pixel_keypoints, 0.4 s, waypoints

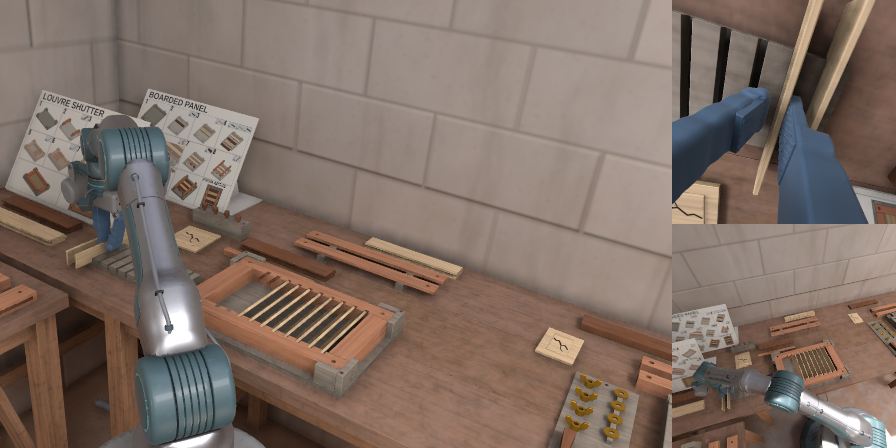R -546 47 1510, -10 90 42, -86 -29 42, 14. Base. Camera 761, 10 -90 -42

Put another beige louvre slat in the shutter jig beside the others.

R269459500274530502268526498 B500500500
